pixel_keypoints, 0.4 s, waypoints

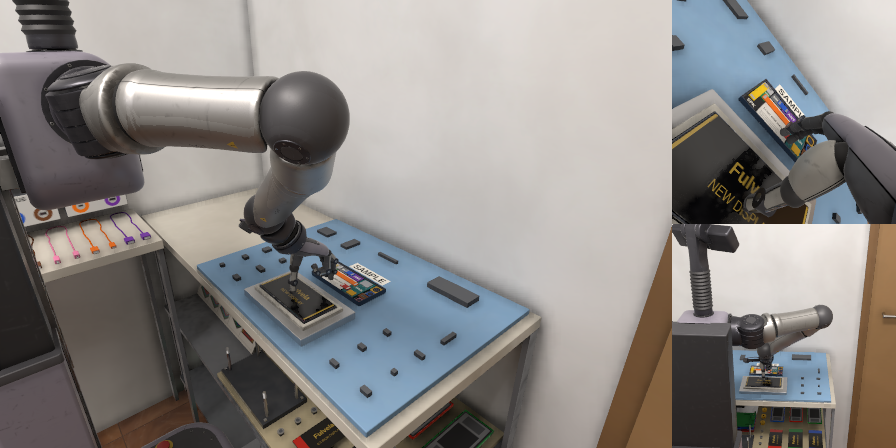R -49 113 814, 1 91 41, 78 -26 57, 74, tips 13 -4 104, 20 82 105, 6 83 105, -8 34 55. Base. Camera 486, -2 -92 -40

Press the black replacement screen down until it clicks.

R475500506457595503497569507i500500500m500500500r500500500 B500500500
